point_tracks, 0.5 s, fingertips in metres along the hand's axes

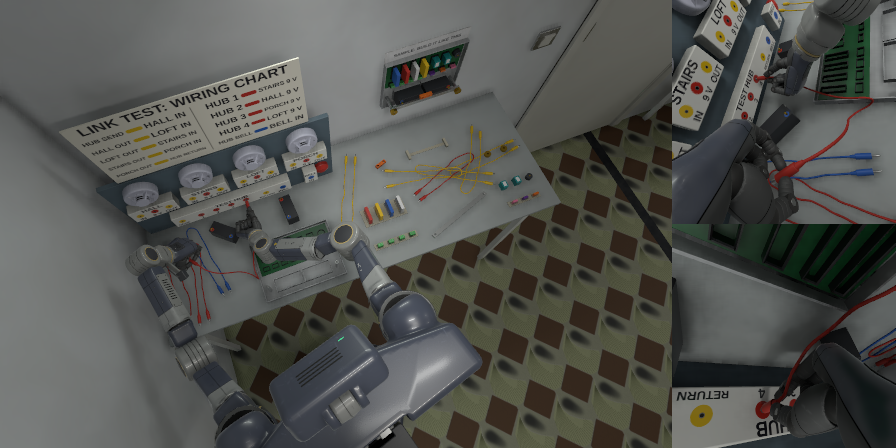R -314 -44 1515, -27 -88 40, -45 48 76, 0, tips 15 37 124, 16 54 126, 6 45 64, -10 42 57, -21 41 52. L -468 125 1371, -6 50 87, -49 74 -46, 1, tips 18 -34 107, 19 -56 107, 7 -45 62, -10 -43 56, -22 -42 51. Base. Camera 1474, -3 -36 -93
0: (254.3, 240.5, 1.468)
1: (248.7, 209.3, 1.508)
2: (247.0, 212.1, 1.523)
3 thumb: (0.015, 0.037, 0.124)
4 index: (0.016, 0.054, 0.126)
5 middle: (0.006, 0.045, 0.064)
6 ring: (-0.010, 0.042, 0.057)
7 little: (-0.021, 0.041, 0.052)
10: (182.1, 244.6, 1.267)
11: (189.5, 263.7, 1.367)
12: (193.8, 258.6, 1.376)
13 thumb: (0.018, -0.034, 0.107)
14 index: (0.019, -0.056, 0.107)
15 middle: (0.007, -0.045, 0.062)
16 ring: (-0.010, -0.043, 0.056)
17 little: (-0.022, -0.042, 0.051)
base: (0.000, 0.000, 0.000)

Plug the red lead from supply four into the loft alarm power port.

0: (253.9, 237.8, 1.471)
1: (248.3, 206.8, 1.511)
2: (246.6, 209.6, 1.526)
3 thumb: (0.016, 0.044, 0.122)
4 index: (0.017, 0.045, 0.123)
10: (182.1, 244.5, 1.268)
11: (189.6, 263.5, 1.367)
12: (193.6, 258.7, 1.376)
13 thumb: (0.018, -0.040, 0.104)
14 index: (0.020, -0.051, 0.104)
15 middle: (0.007, -0.045, 0.063)
